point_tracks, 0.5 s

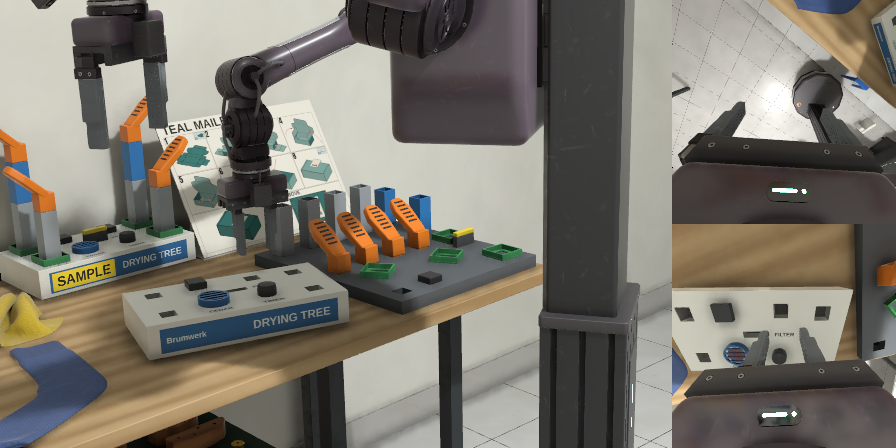R -136 36 1763, 4 96 26, 88 -16 44, 44. L -225 -105 1121, 5 96 26, 36 -26 90, 110. Base. Camera 616, -4 -96 -26
0: (250.7, 175.5, 1.731)
1: (237.9, 247.2, 1.749)
2: (272.1, 241.0, 1.777)
10: (117.2, 13.8, 1.089)
11: (158.8, 115.9, 1.179)
12: (94.6, 137.4, 1.063)
base: (0.000, 0.000, 0.000)

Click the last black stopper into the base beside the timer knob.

0: (319.1, 172.7, 1.755)
1: (306.8, 243.8, 1.771)
2: (337.9, 236.8, 1.803)
10: (116.4, 14.1, 1.089)
11: (158.2, 116.2, 1.180)
12: (94.0, 137.7, 1.063)
